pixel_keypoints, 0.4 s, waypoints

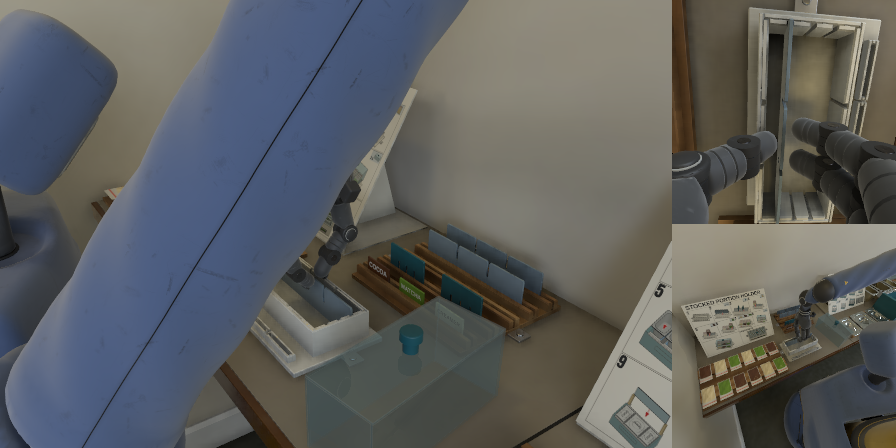R -35 62 916, -6 91 40, -83 18 -53, 11, tips 0 -18 176, 15 16 178, -15 16 178. Base. Camera 518, -1 -90 -44

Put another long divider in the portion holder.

R487421491493536493471544490t500500501i500500500m500500500
